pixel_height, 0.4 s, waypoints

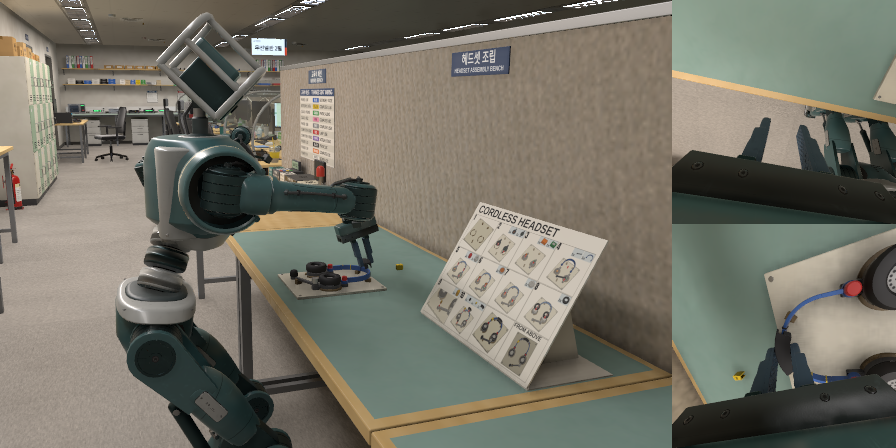R 84 459 1681, 28 96 2, -91 27 -32, 19. L -290 335 1926, 0 100 0, 31 0 -95, 37. Base. Camera 517, 0 21 98, 100 0 0

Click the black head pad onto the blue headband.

R364262051500499500490 L243201182 B500500500
